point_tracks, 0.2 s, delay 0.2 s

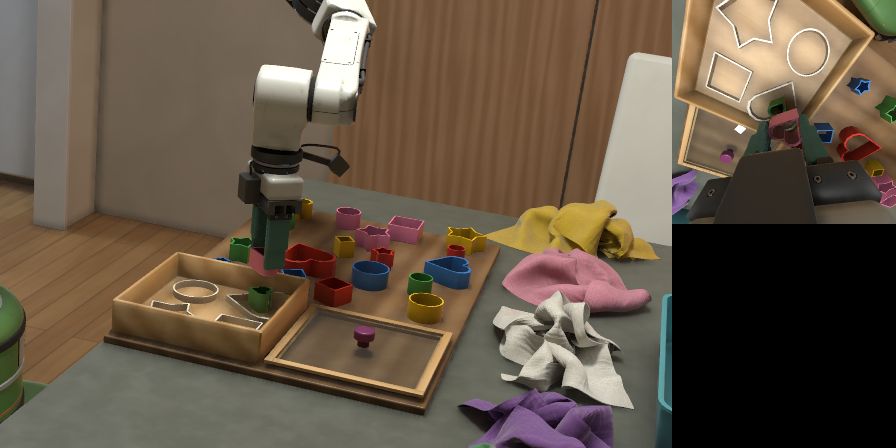R -95 41 1547, -11 94 32, -40 -34 85, 42. Base. Camera 643, 11 -94 -32
0: (274.3, 169.5, 1.509)
1: (274.4, 260.7, 1.521)
2: (259.0, 244.6, 1.574)
base: (0.000, 0.000, 0.000)

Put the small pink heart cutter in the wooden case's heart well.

0: (270.2, 177.6, 1.497)
1: (270.2, 269.1, 1.510)
2: (255.3, 253.5, 1.560)
